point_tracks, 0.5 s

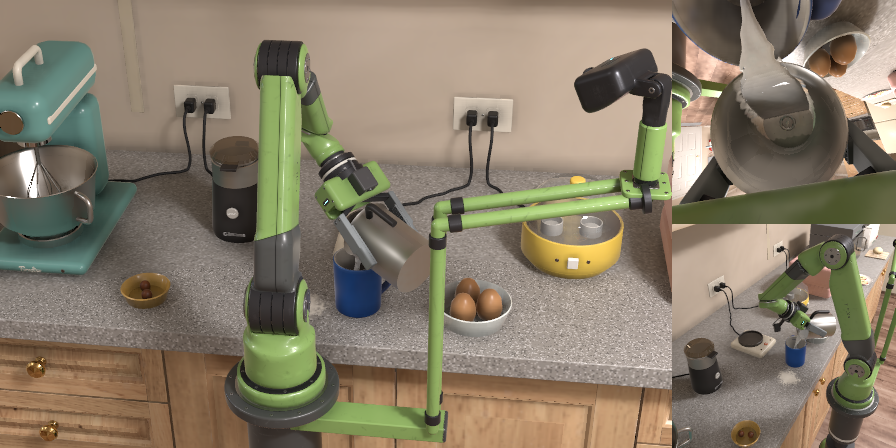R 87 40 1739, 54 82 -18, 74 -35 58, 88. Camera 1076, -2 -86 -51
0: (349.3, 185.5, 1.760)
1: (365.8, 261.7, 1.707)
2: (415.3, 236.2, 1.770)

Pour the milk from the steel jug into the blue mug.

0: (343.7, 185.7, 1.771)
1: (365.6, 256.3, 1.711)
2: (410.9, 233.0, 1.767)
